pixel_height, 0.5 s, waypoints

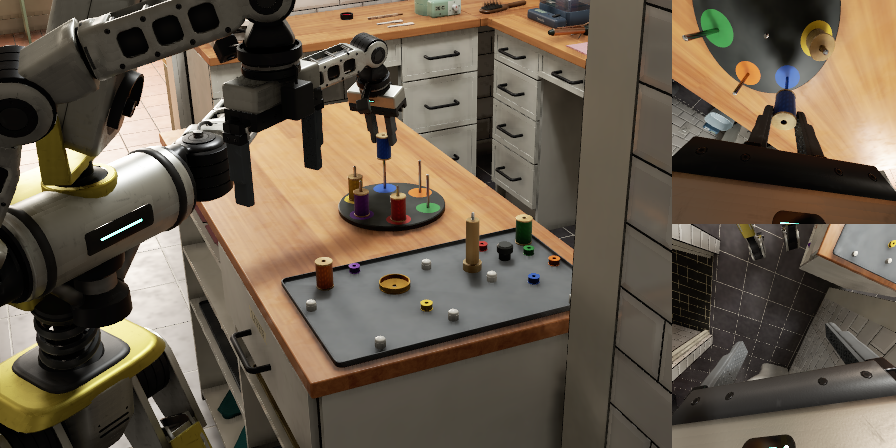R -84 416 1002, 0 100 0, 60 0 80, 110. L 65 717 1908, 13 97 22, -86 0 52, 31. Base. Camera 848, -2 43 90, 100 5 0

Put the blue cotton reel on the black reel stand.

L384167061500500500494 B500500500
